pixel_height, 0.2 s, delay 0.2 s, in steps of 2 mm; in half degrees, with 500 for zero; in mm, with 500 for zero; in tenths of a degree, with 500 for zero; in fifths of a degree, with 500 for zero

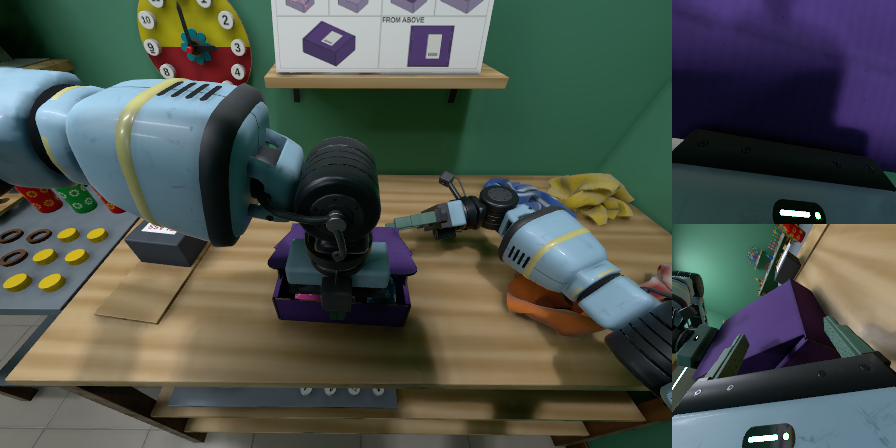R 125 372 394, -98 15 -10, 4 74 67, 105. L 3 340 186, 0 100 0, 100 0 -6, 0. Base. Head 0 43. Camera 1251, 0 68 73, 100 0 0

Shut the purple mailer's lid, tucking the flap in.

R387227440497500500500 L337306441499500500504 B500500500 E499500
